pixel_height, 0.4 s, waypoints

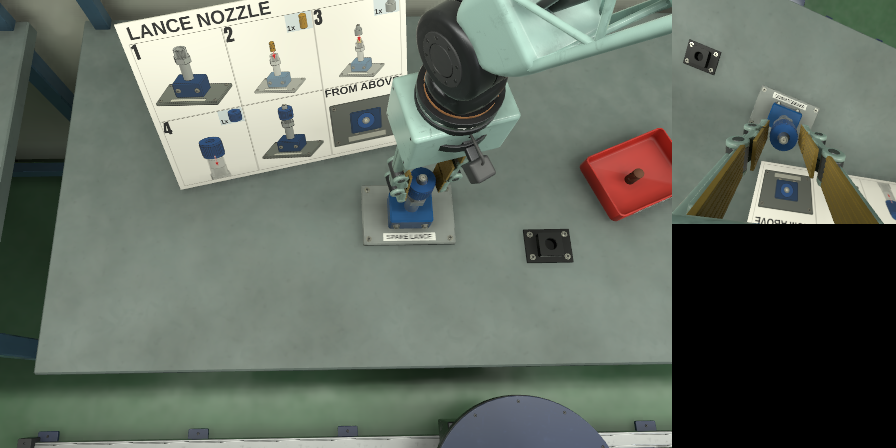R 126 733 292, 0 100 0, -97 0 -26, 50. Camera 894, 0 96 30, 100 0 0

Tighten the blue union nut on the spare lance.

R420180161500424500500
